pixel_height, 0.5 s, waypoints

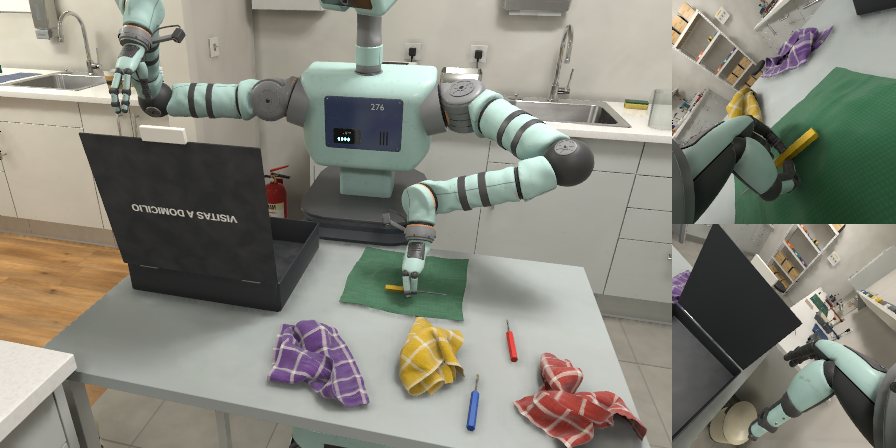R -411 232 1062, 0 100 0, -20 0 -98, 81, tips 13 -10 103, 18 89 104, 3 90 105. L 158 595 907, 0 100 0, 19 0 98, 3, tips 14 -27 90, 15 -48 91, 6 -38 54. Base. Camera 598, 0 43 90, 100 -1 0

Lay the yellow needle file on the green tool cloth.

R135102367 L408294004500500500505t500504500i500496500m500500500
